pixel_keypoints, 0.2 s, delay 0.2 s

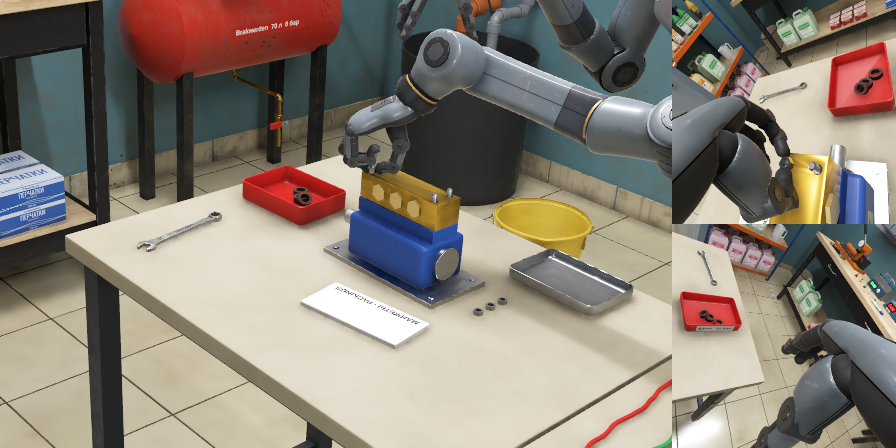R 179 -335 1959, -5 90 43, -100 -6 0, 96, tips 17 -13 122, 29 106 123, 6 107 125, -18 107 121. L 52 -77 1682, -4 90 44, 99 11 -12, 3, tips 17 -32 108, 25 -59 109, 6 -44 75, -13 -40 66. Base. Camera 787, 5 -90 -43

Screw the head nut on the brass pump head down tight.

R607125500 L539310500540423502528422498t501491495i499511495m500500497r500500498 B500500500
